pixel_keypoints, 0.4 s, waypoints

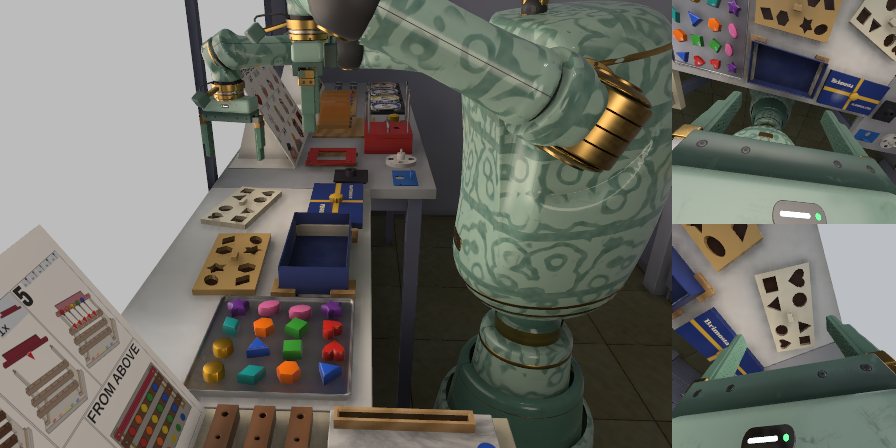R -221 -157 1158, 2 90 43, -96 -11 26, 110. L -41 -183 887, 2 90 43, 2 -43 90, 110. Base. Camera 1367, -1 -90 -43

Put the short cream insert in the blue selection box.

R393310499426395499372389499 L473224499478323499473351499 B507492493
